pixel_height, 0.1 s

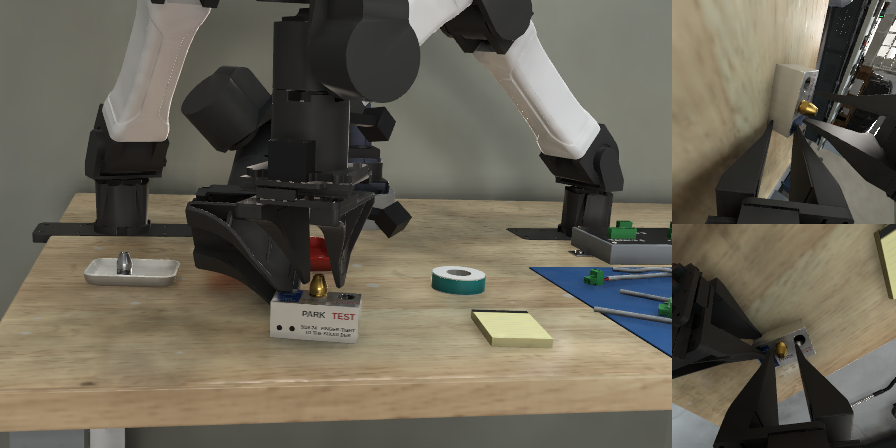R -1 176 676, 2 100 -1, 96 -2 -29, 26. L -31 201 695, -6 53 -84, -6 -85 -53, 25. Camera 226, 1 20 98, 100 -5 0

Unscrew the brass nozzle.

R321269051501549499499 L286292025500500500499
